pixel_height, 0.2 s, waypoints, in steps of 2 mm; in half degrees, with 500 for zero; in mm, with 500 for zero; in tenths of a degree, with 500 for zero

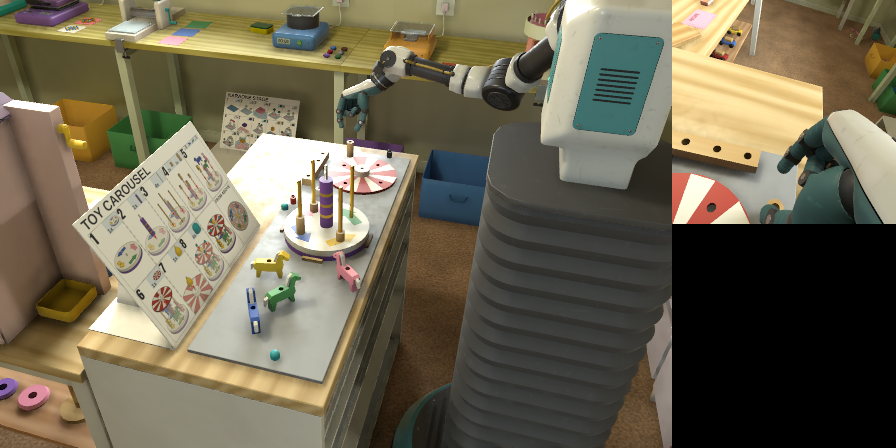R 39 741 1522, -18 93 -33, -89 -1 45, 19, tips 15 23 124, 15 70 126, 7 44 75, -9 40 66, -21 39 59. Base. Camera 1652, 0 58 81, 100 0 0

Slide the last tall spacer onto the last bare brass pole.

R349124455500500500501t500500500i500500500m500500500r500500500l500500500
